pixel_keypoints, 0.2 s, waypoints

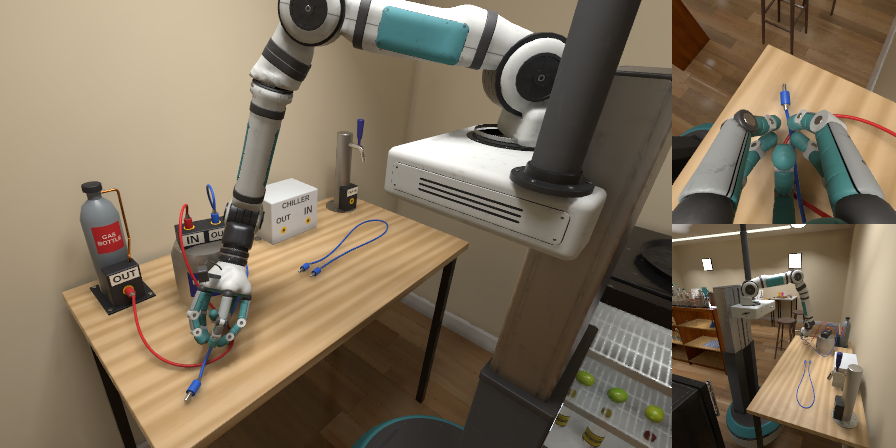R -244 225 723, -20 96 -19, -42 9 90, 22, tips 0 -20 147, 19 -6 146, 10 13 146, 13 -17 93, -16 -5 147. Base. Camera 606, 5 -89 -45

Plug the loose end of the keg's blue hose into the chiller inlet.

R390584494376678497373672490t500501499i500500500m500500500r500500501l500500500 B500500500
